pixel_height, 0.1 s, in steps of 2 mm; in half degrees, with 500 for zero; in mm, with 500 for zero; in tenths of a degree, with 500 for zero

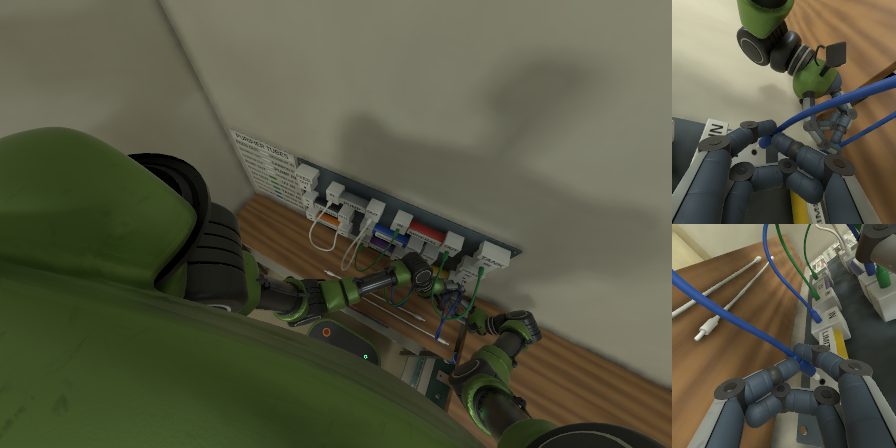R 435 918 167, -64 43 63, 8 -78 61, 0, tips 0 7 136, 12 19 146, -12 -20 98. L 416 798 178, 92 40 -6, -39 84 -37, 0, tips 0 -4 138, 12 -16 146, -12 21 98. Base. Camera 1795, 0 87 49, 100 0 0

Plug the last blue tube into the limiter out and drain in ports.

R447298438500500500500t500515489i500474488m500499500 L455288498501501500500t500485490i500526487m500501500 B500500500
